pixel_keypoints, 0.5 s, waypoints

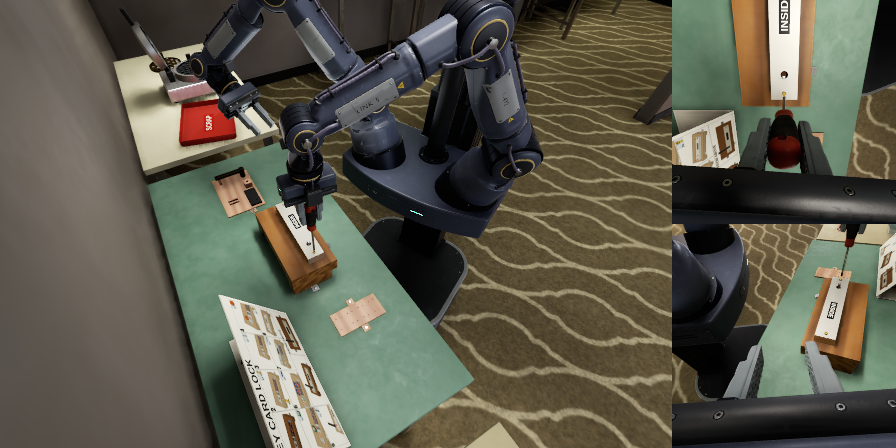R -203 -271 931, 67 74 6, -62 61 -50, 41. L -57 -16 740, 1 65 76, 91 -32 26, 26. Base. Camera 783, -1 -65 -76

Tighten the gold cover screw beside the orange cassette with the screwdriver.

R397305499435346500419361499 L469429508477488502469491511 B500500500
